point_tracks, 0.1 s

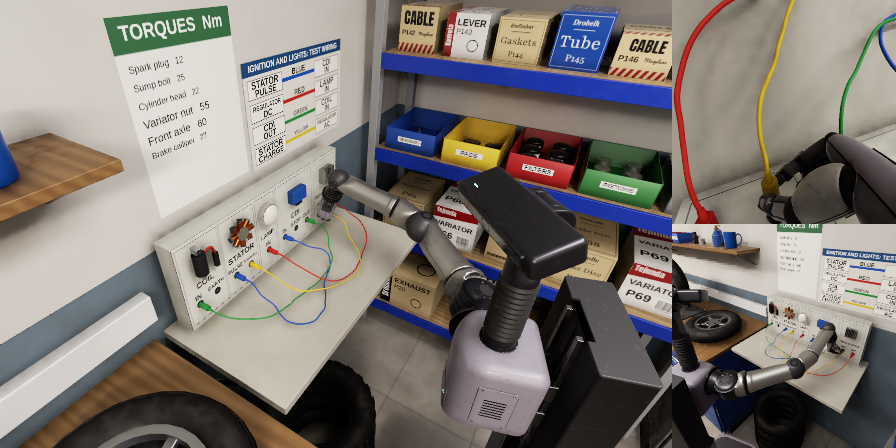R -33 -42 1381, -11 0 99, -34 94 -3, 4, tips 13 27 105, 13 50 105, 5 37 55, -8 35 49. Base. Camera 810, 1 -83 -56
0: (329.0, 210.1, 1.262)
1: (326.9, 208.0, 1.381)
2: (324.7, 214.2, 1.380)
3: (0.013, 0.027, 0.105)
4: (0.013, 0.050, 0.105)
5: (0.005, 0.037, 0.055)
6: (-0.008, 0.035, 0.049)
base: (0.000, 0.000, 0.000)

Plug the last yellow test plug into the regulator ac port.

0: (327.3, 209.8, 1.264)
1: (325.3, 207.9, 1.384)
2: (323.3, 213.3, 1.383)
3: (0.014, 0.032, 0.103)
4: (0.013, 0.044, 0.104)
6: (-0.009, 0.035, 0.048)
